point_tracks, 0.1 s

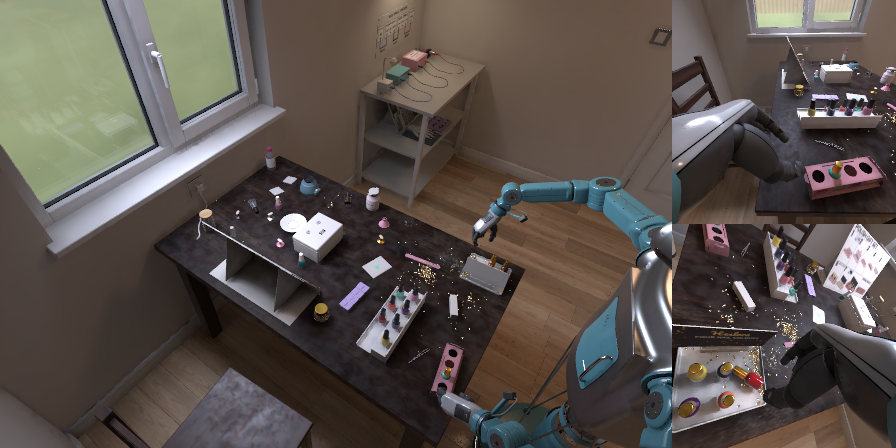R 573 68 1577, 20 69 70, -95 31 -3, 28, tips 15 17 125, 15 76 126, 7 44 74. L 322 468 1119, 18 11 98, 96 20 -20, 21, tips 15 -22 124, 15 -72 125, 6 -43 74. Base. Camera 2058, 0 -71 -71
0: (484.2, 219.0, 1.493)
1: (488.4, 238.5, 1.577)
2: (476.7, 242.4, 1.576)
3: (0.015, 0.017, 0.125)
4: (0.015, 0.076, 0.126)
5: (0.007, 0.044, 0.074)
10: (456.9, 407.2, 1.001)
11: (459.5, 394.7, 1.115)
12: (444.3, 390.5, 1.123)
13: (0.015, -0.022, 0.124)
14: (0.015, -0.072, 0.125)
15: (0.006, -0.043, 0.074)
base: (0.000, 0.000, 0.000)

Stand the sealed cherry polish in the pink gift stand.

0: (481.1, 226.7, 1.519)
1: (485.3, 245.2, 1.604)
2: (473.8, 249.1, 1.603)
10: (457.0, 407.3, 1.001)
11: (459.6, 394.8, 1.115)
12: (444.3, 390.5, 1.123)
13: (0.015, -0.021, 0.124)
14: (0.015, -0.073, 0.125)
